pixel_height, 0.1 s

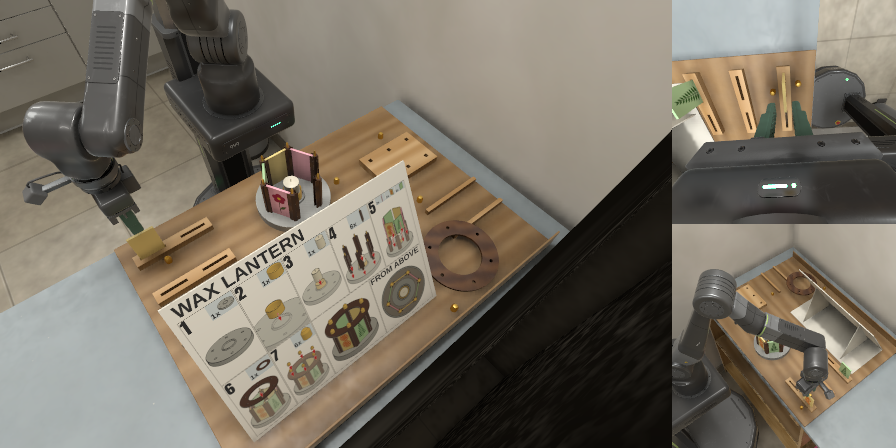R -371 620 423, 0 100 1, -63 0 78, 23. Base. Camera 760, 1 83 56, 100 -1 0

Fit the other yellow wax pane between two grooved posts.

R132225128499502500500
